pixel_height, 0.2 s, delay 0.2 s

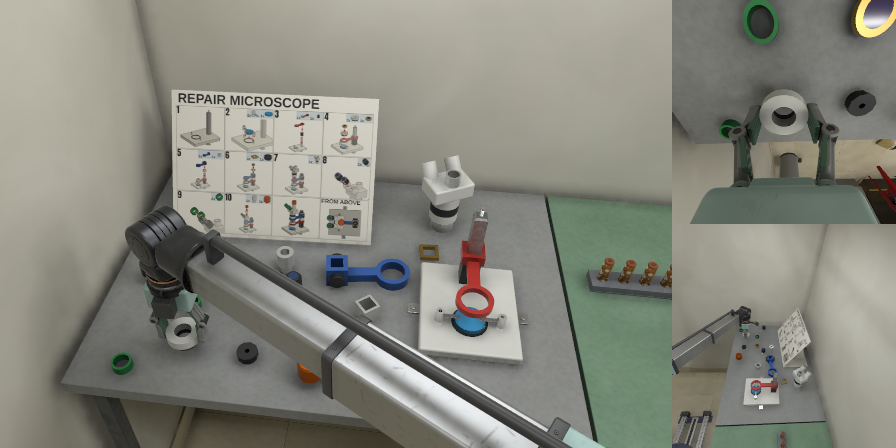R -259 844 649, 0 100 0, 99 0 -13, 57. Base. Camera 891, 0 67 74, 100 -1 0

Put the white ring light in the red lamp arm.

R227316078500500500490
